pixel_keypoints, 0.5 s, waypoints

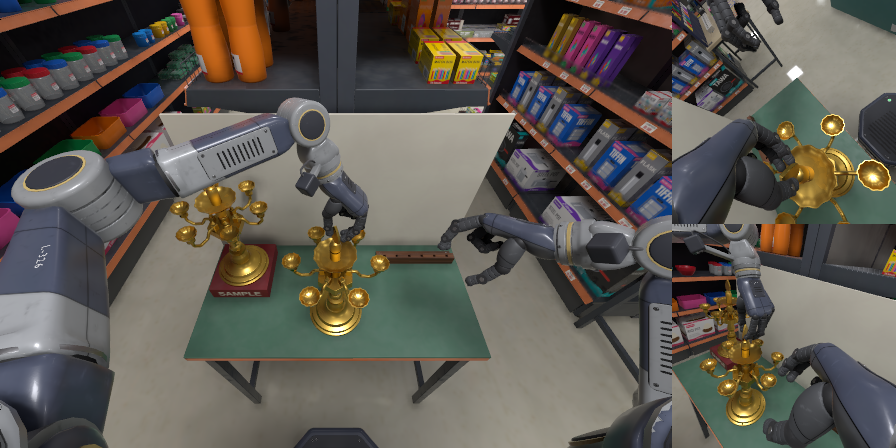R 213 64 463, -53 62 58, -39 -78 48, 56, tips 15 12 124, 24 82 125, 7 83 126, -10 41 66, -21 39 60. L 4 18 563, -26 68 69, -96 -22 -15, 14, tips 16 -32 125, 24 -61 125, 6 -61 126, -10 -40 66, -22 -39 60. Base. Head 0 47. Camera 790, 0 -68 -73

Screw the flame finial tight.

R686487500637584497608525502i500500500r500500499l500500500 L519457435496499489506512471t499497499i500503499m500500500r500500500l500500500 B500500500
